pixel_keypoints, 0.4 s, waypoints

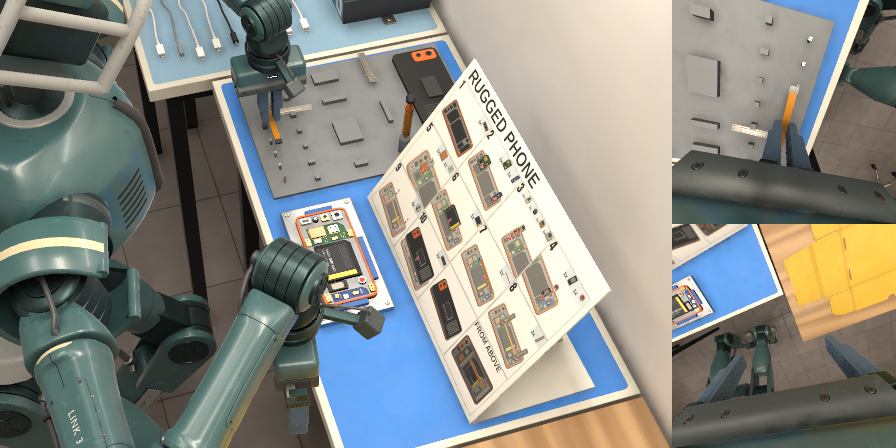R -51 177 1257, -2 61 79, 14 79 -60, 110. L -108 -181 1785, -2 61 79, -96 22 -19, 8. Base. Camera 1360, 2 -61 -79

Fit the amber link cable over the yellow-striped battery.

R454645500 L474362445466442449480438448
